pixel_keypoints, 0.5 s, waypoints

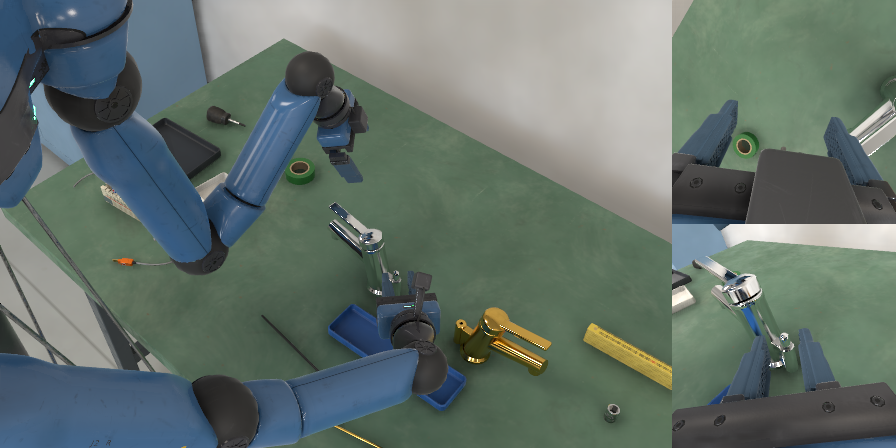R 106 98 1272, -7 -48 88, 100 -8 4, 32. L 36 -129 1336, 34 43 84, -12 90 -41, 94. Camera 1072, -3 -68 -73

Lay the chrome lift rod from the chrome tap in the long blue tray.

R570634518 L496335500
